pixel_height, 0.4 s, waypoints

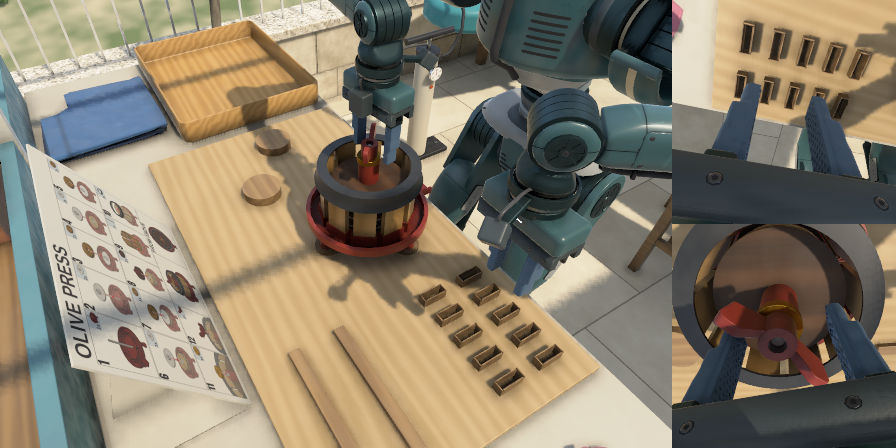R 58 480 650, -1 100 0, 64 0 -77, 61. L 209 470 374, 1 100 0, -50 1 86, 36. Base. Camera 694, -1 71 70, 100 1 0

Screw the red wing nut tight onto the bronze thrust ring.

R367145211500500500493 L509271224 B500500500
